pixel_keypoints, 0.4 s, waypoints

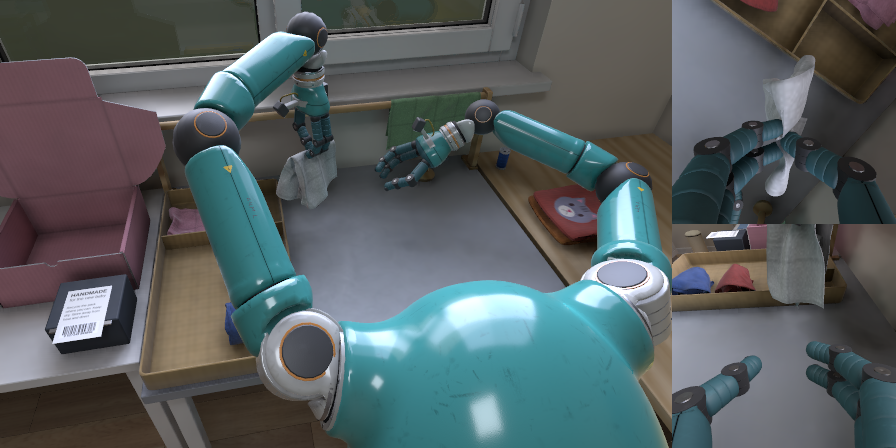R 114 -104 1027, -82 51 24, -19 -64 74, 39, tips 0 -29 146, 12 28 147, -12 27 147. L -51 -158 970, 0 76 66, -66 -49 57, 0, tips 0 6 143, 12 -7 145, -12 -7 146. Base. Camera 721, 0 -76 -65

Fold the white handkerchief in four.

R601389500556440488548415493t500500500i500500500m500500500 L475296479475375482479381479t500492497i500507497m500508497 B500500500
